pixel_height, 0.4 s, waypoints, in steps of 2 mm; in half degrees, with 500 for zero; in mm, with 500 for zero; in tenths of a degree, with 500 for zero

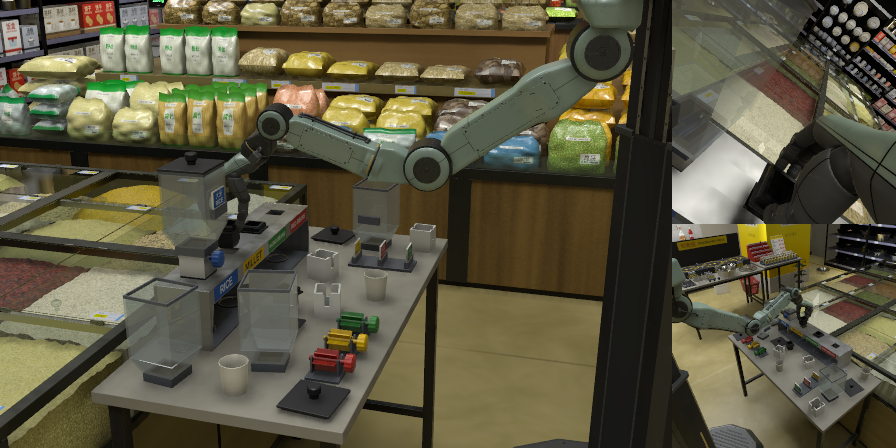R -255 584 1776, 1 100 0, -96 1 29, 43, tips 19 24 149, 30 86 150, 8 87 150, -14 51 68. Base. Camera 1512, 0 32 95, 100 1 0

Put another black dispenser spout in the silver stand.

R225221462500501504485t503532492i498484497m500483495r500500500 B500500500
